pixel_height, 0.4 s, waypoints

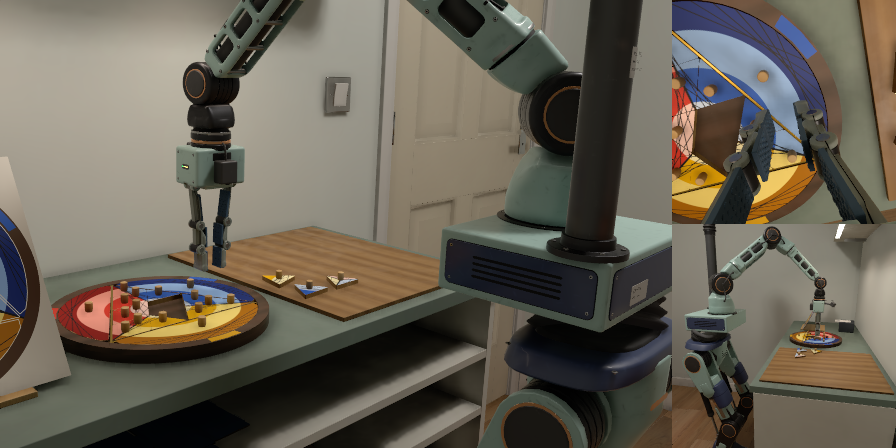R -196 326 1162, -1 100 0, 71 0 70, 24. Base. Camera 410, 1 22 98, 100 -4 0

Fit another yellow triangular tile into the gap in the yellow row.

R255247083499560500500 B500500500
